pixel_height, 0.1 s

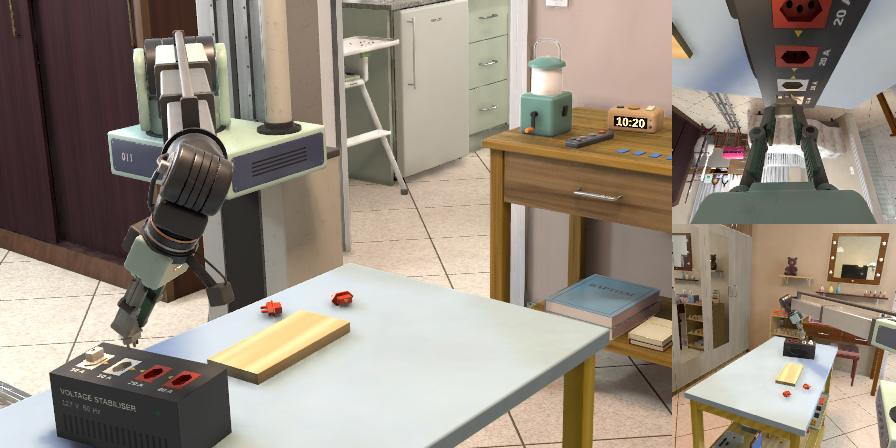R -280 530 1318, -46 85 25, -45 2 -89, 22. Base. Camera 686, -1 30 95, 100 4 0

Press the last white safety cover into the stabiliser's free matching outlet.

R122331140500505507478 B500500500
